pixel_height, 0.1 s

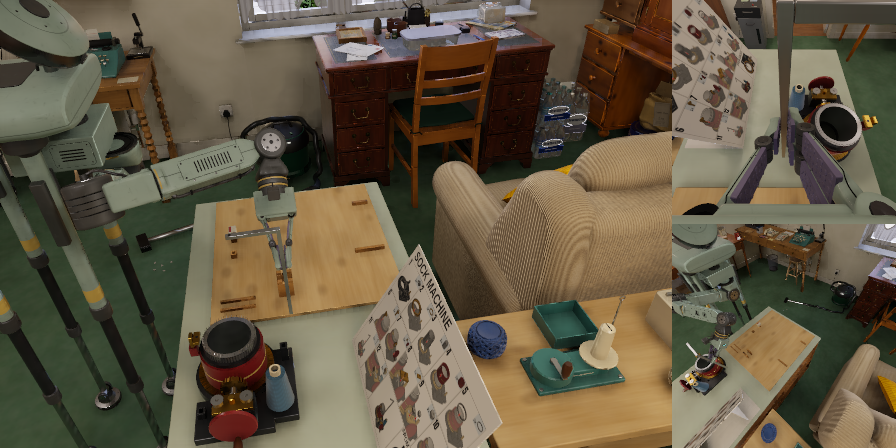R -145 683 821, 11 69 -71, -99 0 -16, 8. Base. Camera 942, -3 59 81, 100 5 0

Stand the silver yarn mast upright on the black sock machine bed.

R273273253486500498492 B500500500
